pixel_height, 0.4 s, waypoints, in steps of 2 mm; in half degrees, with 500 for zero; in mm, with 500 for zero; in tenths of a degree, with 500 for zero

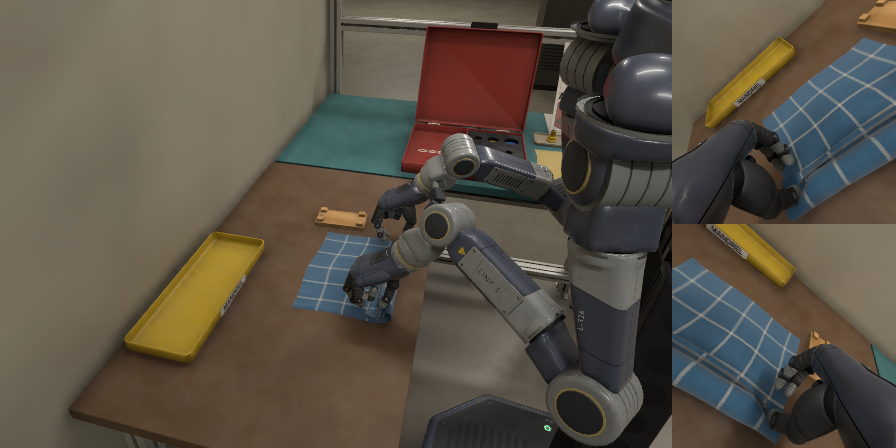R 130 622 853, -1 100 0, -96 -1 29, 23, tips 15 28 124, 24 66 125, 6 66 126, -10 41 65, -21 39 59. L 70 623 647, 0 100 0, 96 0 -29, 23, tips 15 -28 125, 24 -65 125, 7 -66 125, -10 -40 66, -22 -39 59. Base. Camera 1508, 0 57 82, 100 0 0

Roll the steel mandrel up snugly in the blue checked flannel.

R404239454505500517499t500499500i500500500m500500500r500500500l500500500 L378294468500500500501t500501500i500500500m500499500r500500500l501500500 B500500500
